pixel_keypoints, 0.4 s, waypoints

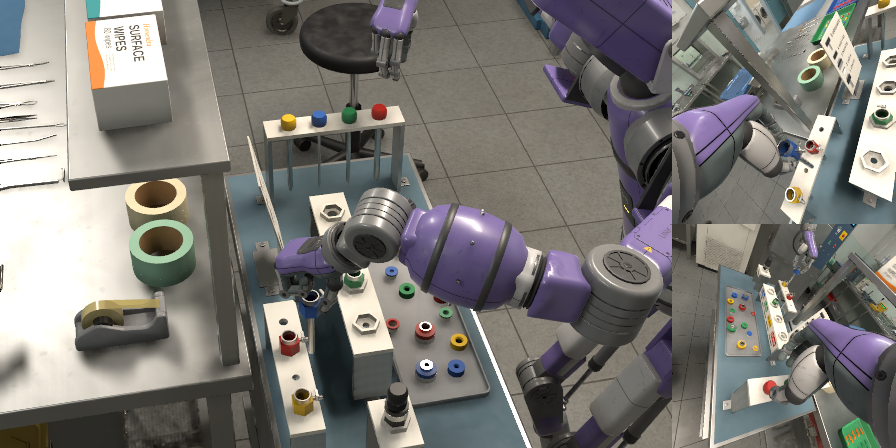R 105 -277 1771, -1 73 68, -39 62 -68, 40, tips 15 19 125, 24 74 125, 6 74 125, -10 40 66. L -35 103 1400, -1 74 67, 88 33 -35, 13, tips 15 -27 124, 15 -66 125, 7 -44 66, -10 -41 59. Base. Camera 1268, 1 -74 -68

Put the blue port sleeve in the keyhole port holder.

R563170500564248499553273501t500500500i500499500m500500500r500500500 L506479518512573522498575513t501494499i500506498m500500500r500500500
